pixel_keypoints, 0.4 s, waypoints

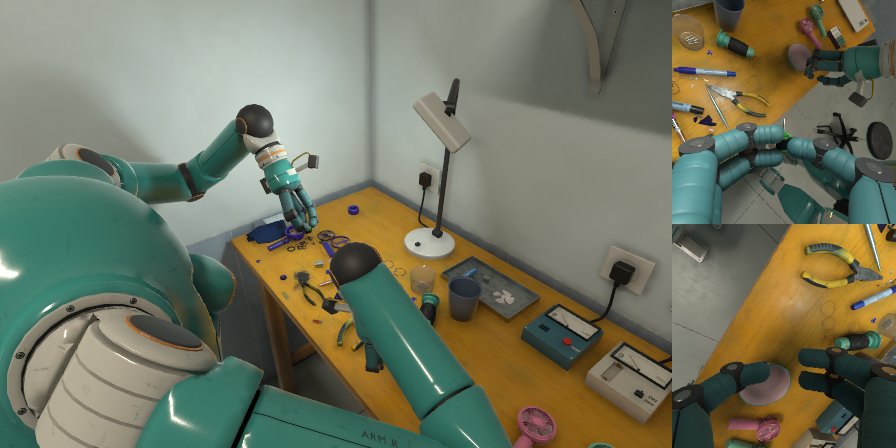R 85 216 710, 25 66 71, 25 -75 62, 24, tips 0 -21 129, 12 20 130, -12 20 130. L -54 14 785, 44 90 4, -19 14 -97, 3, tips 0 12 129, 12 -8 130, -12 -8 130. Camera 690, -5 -84 -54

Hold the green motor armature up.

R534628500544698497548660502t500500500i500500500m500500500 L445433505471516509473513502t500494495i500504499m500504497
